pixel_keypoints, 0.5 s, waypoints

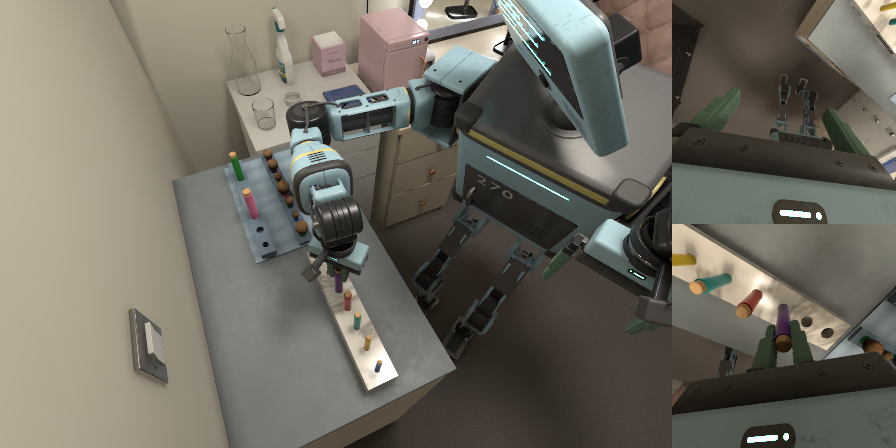R 7 110 779, 1 57 82, -91 -33 24, 18. L 367 105 502, 1 58 82, -73 -56 40, 110. Base. Camera 818, -1 -58 -82

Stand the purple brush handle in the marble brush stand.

R502538525506581525498577519 L812545500 B500500500
